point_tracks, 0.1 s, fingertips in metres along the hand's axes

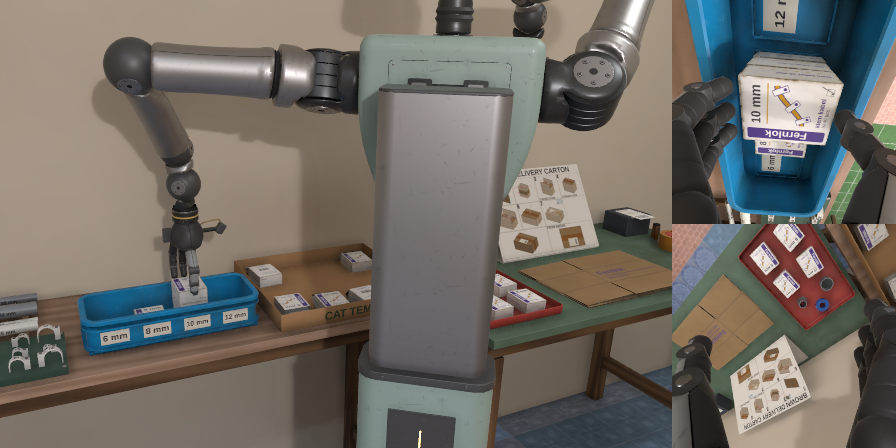R 462 -276 1560, -2 95 30, -98 -8 20, 126, tips 0 -75 145, 23 74 147, 0 74 147, -23 74 147. L -350 130 1473, -3 94 33, 43 31 -85, 88, tips 0 55 145, 23 -51 147, 0 -51 147, -23 -51 147. Base. Camera 1488, 2 -95 -30
0: (523.9, 63.8, 1.524)
1: (549.1, 114.4, 1.546)
2: (488.9, 111.7, 1.574)
3 thumb: (0.000, -0.075, 0.145)
4 index: (0.023, 0.074, 0.147)
5 middle: (0.000, 0.074, 0.147)
6 ring: (-0.023, 0.074, 0.147)
10: (185.2, 230.2, 1.434)
11: (193.1, 286.7, 1.427)
12: (182.6, 269.3, 1.519)
13 thumb: (0.000, 0.055, 0.145)
14 index: (0.023, -0.051, 0.147)
15 middle: (0.000, -0.051, 0.147)
16 ring: (-0.023, -0.051, 0.147)
base: (0.000, 0.000, 0.000)

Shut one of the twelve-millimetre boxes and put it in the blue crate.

0: (524.3, 63.7, 1.523)
1: (549.4, 114.3, 1.545)
2: (489.2, 111.7, 1.573)
10: (193.9, 217.5, 1.438)
11: (200.1, 274.8, 1.427)
12: (192.4, 256.1, 1.529)
13 thumb: (0.000, 0.060, 0.145)
14 index: (0.023, -0.058, 0.147)
15 middle: (0.000, -0.058, 0.147)
16 ring: (-0.023, -0.058, 0.147)
